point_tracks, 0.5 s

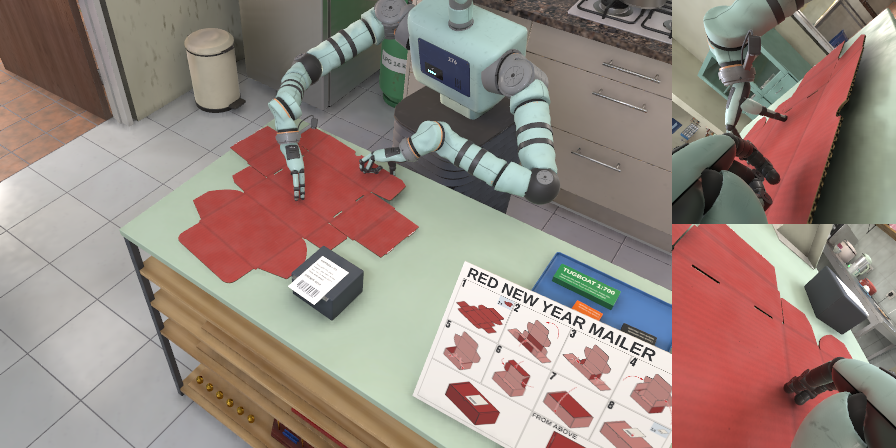R -103 -105 1634, -1 72 69, 20 68 -71, 81, tips 7 -12 102, 18 89 104, 1 89 104. L 103 -131 1656, -31 67 67, 95 18 25, 31, tips 14 -8 91, 13 -67 91, 5 -37 63. Base. Camera 1102, 1 -70 -71
0: (295.3, 147.4, 1.551)
1: (293.9, 171.9, 1.670)
2: (299.6, 195.8, 1.599)
3: (0.007, -0.012, 0.102)
4: (0.018, 0.089, 0.104)
5: (0.001, 0.089, 0.104)
10: (389.2, 140.9, 1.575)
11: (381.7, 176.7, 1.662)
12: (364.0, 172.8, 1.649)
13: (0.014, -0.008, 0.091)
14: (0.013, -0.067, 0.091)
15: (0.005, -0.037, 0.063)
base: (0.000, 0.000, 0.000)

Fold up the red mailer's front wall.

0: (295.6, 152.2, 1.560)
1: (294.5, 175.4, 1.679)
2: (300.1, 199.5, 1.611)
3: (0.018, -0.007, 0.104)
5: (0.004, 0.088, 0.107)
10: (360.9, 126.5, 1.548)
11: (357.8, 163.7, 1.635)
12: (341.1, 161.2, 1.626)
13: (0.012, -0.013, 0.089)
14: (0.013, -0.068, 0.091)
15: (0.005, -0.036, 0.062)
